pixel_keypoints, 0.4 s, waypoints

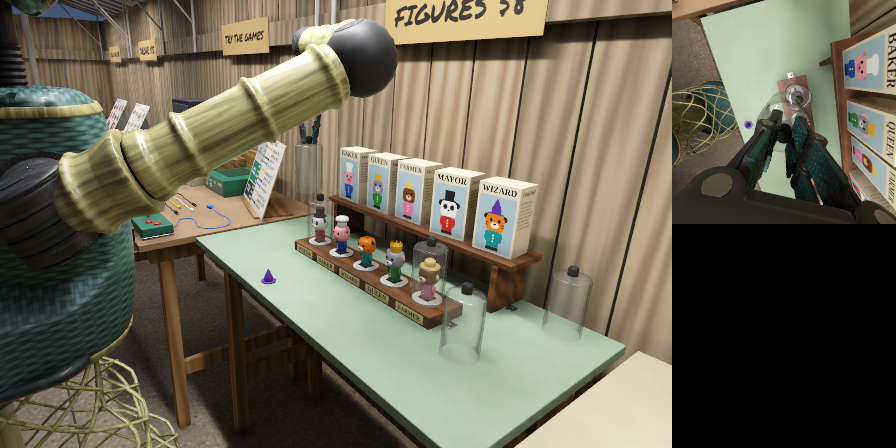R -73 -239 1198, -2 95 32, 99 -2 12, 16. Base. Camera 505, 2 -95 -32

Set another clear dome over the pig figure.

R501313465495384466506384466 B500500500
